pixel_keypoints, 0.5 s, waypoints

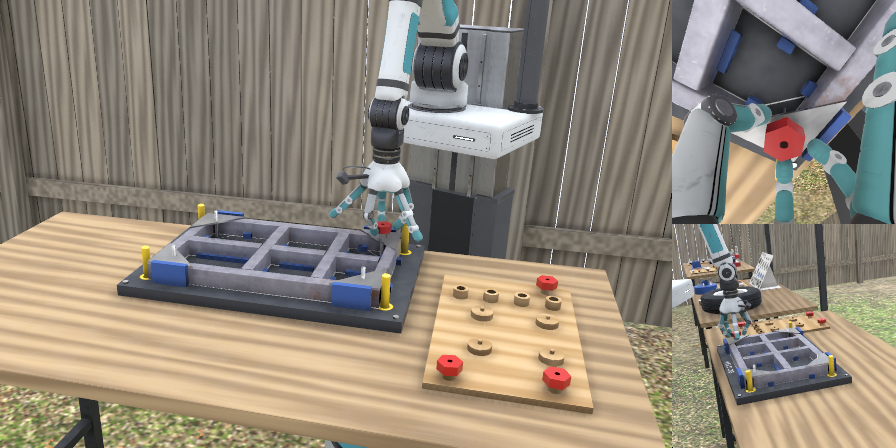R 105 3 1484, -2 93 35, 58 -28 76, 50, tips 0 -33 146, 111 -36 131, 19 26 146, -19 27 146, -109 -35 133. Base. Camera 597, 2 -94 -35

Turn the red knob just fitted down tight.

R548424501538505505552495496t500508500i502499498m495494500r503496500l497499497 B500500500
